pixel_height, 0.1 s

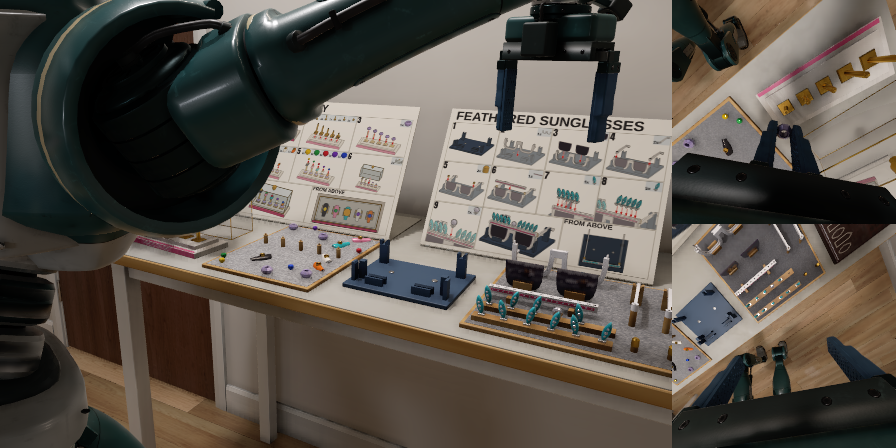R 248 80 680, 0 100 0, 61 0 -79, 110. L -259 287 1087, 1 100 0, -19 0 98, 19. Base. Camera 376, 0 28 96, 100 -1 0

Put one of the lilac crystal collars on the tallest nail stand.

L183194105500514501491 B500500500
